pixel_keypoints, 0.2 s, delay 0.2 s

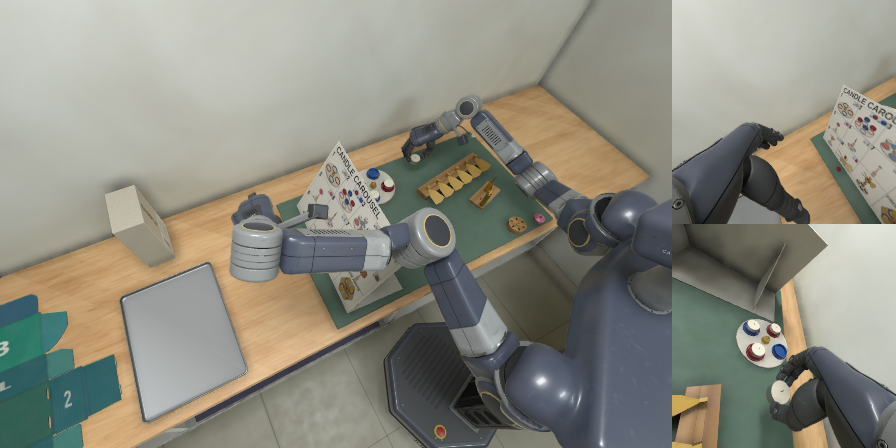R 280 -234 1167, -4 51 86, -100 1 -5, 29, tips 15 25 124, 23 69 126, 6 68 125, -10 43 56, -22 41 51. L -124 7 681, 10 34 93, 45 82 -35, 96, tips 15 12 123, 21 -106 124, 4 -106 125, -13 -107 122, -28 -104 102. Base. Camera 981, 4 -51 -86

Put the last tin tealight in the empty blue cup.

R558367505557404504547404505t501510498i499494499m500495498r500499500l500500500 L420469500450540500428470500 B500500500
